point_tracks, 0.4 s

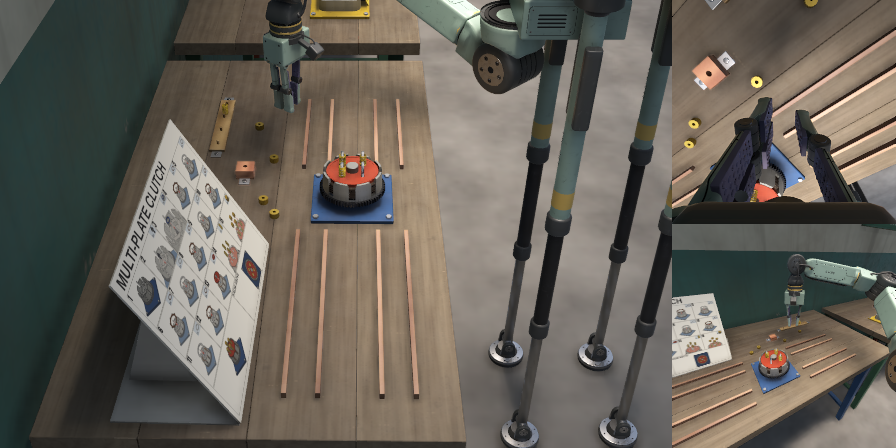R -94 -256 1866, 2 80 60, 61 -48 63, 23. Base. Camera 1052, -1 -80 -60
0: (285.7, 43.4, 1.794)
1: (281.8, 101.7, 1.853)
2: (295.3, 93.4, 1.879)
base: (0.000, 0.000, 0.000)

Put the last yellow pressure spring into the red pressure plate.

0: (249.2, 31.1, 1.867)
1: (243.9, 86.2, 1.930)
2: (261.7, 80.9, 1.948)
